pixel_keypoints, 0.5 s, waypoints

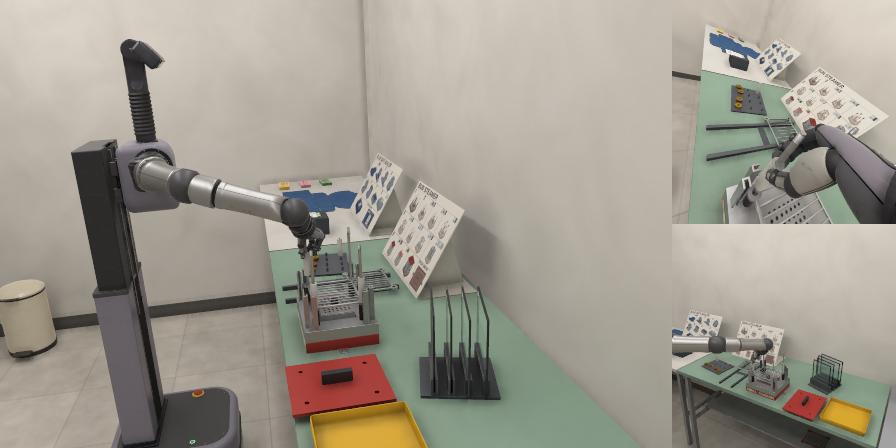R -82 82 1527, -20 82 53, 65 -30 70, 10, tips 13 28 104, 20 51 105, 5 51 105, -9 36 47. Base. Camera 1503, -6 -95 -29

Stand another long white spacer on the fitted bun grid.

R478505506468560508473556503t501512496i499493498m500494498r500500500 B500500500
